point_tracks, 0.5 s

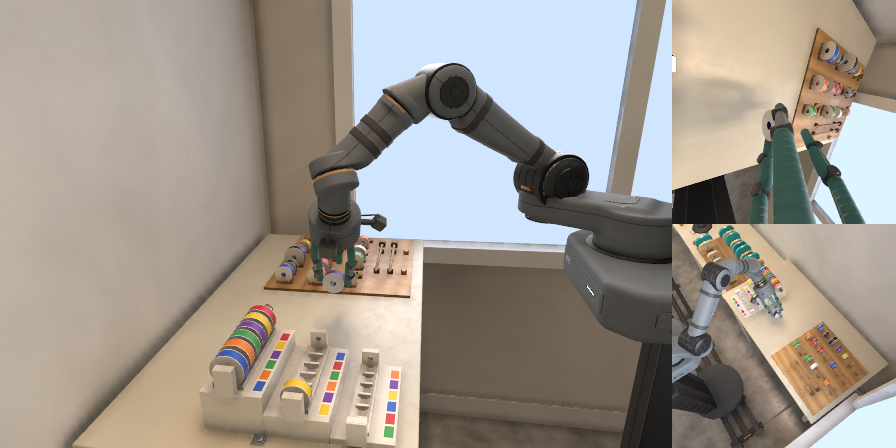R -1 105 1023, 1 64 77, -74 -51 44, 56. Base. Camera 556, -3 -95 -32
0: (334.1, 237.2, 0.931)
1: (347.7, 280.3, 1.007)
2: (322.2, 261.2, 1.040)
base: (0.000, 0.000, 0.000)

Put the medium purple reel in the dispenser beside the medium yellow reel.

0: (320.0, 259.9, 0.812)
1: (335.5, 306.2, 0.888)
2: (309.3, 285.3, 0.919)
